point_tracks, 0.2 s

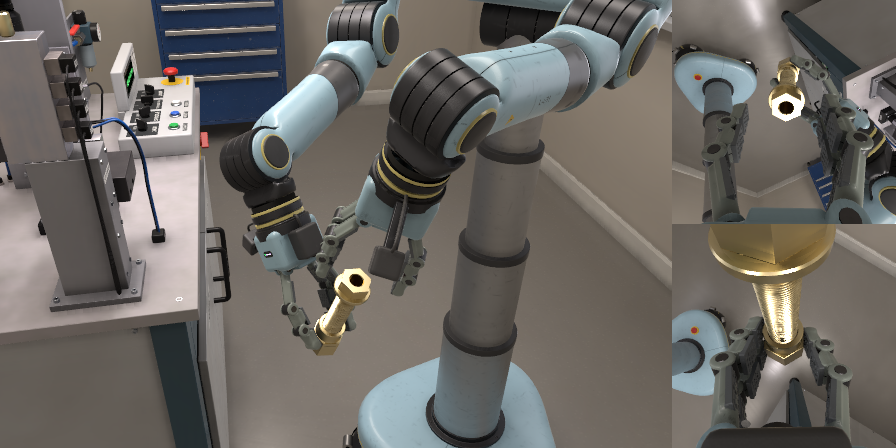R -11 135 739, 37 92 13, -72 37 -59, 36. L 29 52 636, -24 64 73, -93 -36 0, 66. Camera 1471, 0 -85 -53
0: (289.7, 243.0, 0.723)
1: (342.0, 321.0, 0.755)
2: (309.3, 342.5, 0.723)
10: (398.2, 196.3, 0.548)
11: (324.8, 256.9, 0.636)
12: (399.9, 285.7, 0.636)

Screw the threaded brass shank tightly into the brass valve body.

0: (286.3, 235.0, 0.738)
1: (325.9, 320.1, 0.756)
2: (313.6, 327.0, 0.745)
10: (420.1, 202.8, 0.533)
11: (336.5, 265.6, 0.619)
12: (424.9, 296.2, 0.620)
